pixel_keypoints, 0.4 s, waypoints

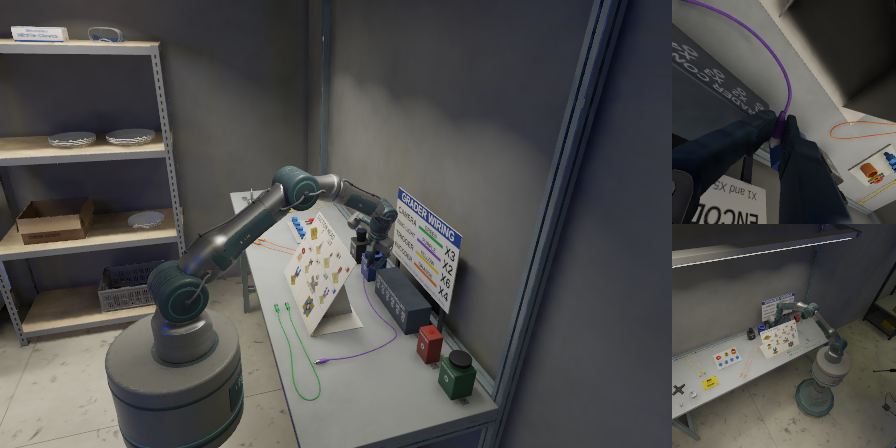R 132 151 1591, -11 77 63, -73 -49 47, 12. Base. Camera 957, 3 -90 -43

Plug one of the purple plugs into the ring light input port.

R525530553523564555520559553
